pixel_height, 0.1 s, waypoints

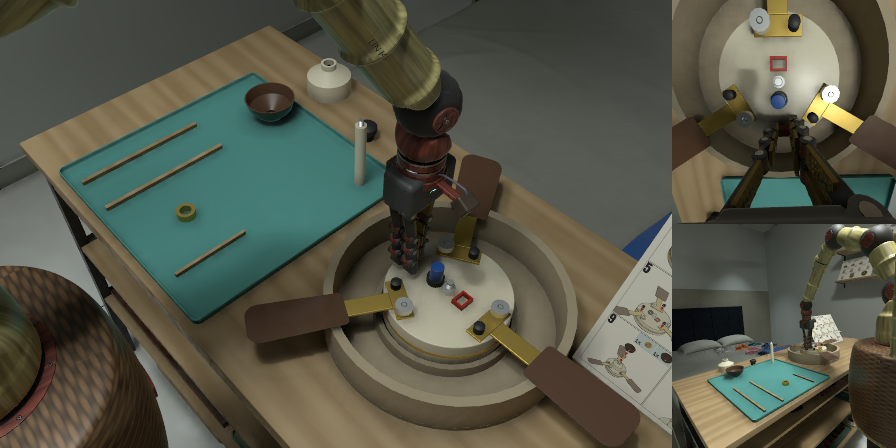R 104 771 639, 0 100 0, -73 0 -69, 17. Base. Camera 868, -1 74 67, 100 1 0

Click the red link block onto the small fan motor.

R411245110500500500483 B500500500
